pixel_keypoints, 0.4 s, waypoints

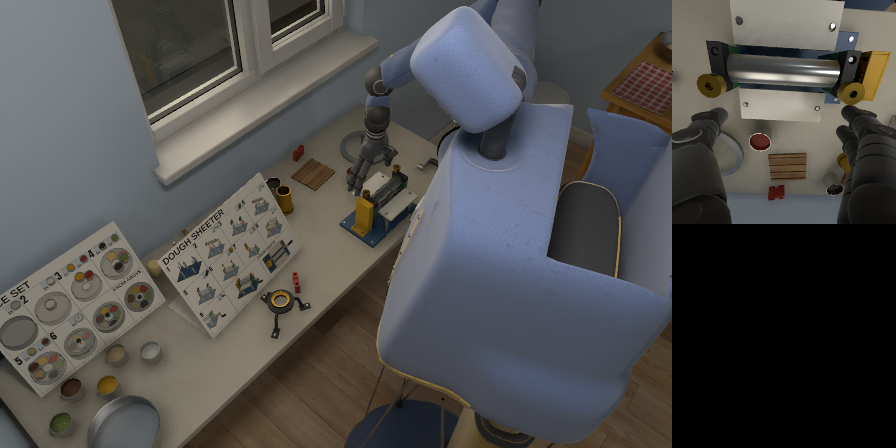R 118 -164 1929, -2 63 77, -68 56 -48, 150, tips 0 -86 176, 15 86 178, -15 86 178. Base. Camera 1523, 0 -64 -77

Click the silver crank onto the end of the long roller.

R555357483564374483537412494t500512500i500487500m500488500 B500500500
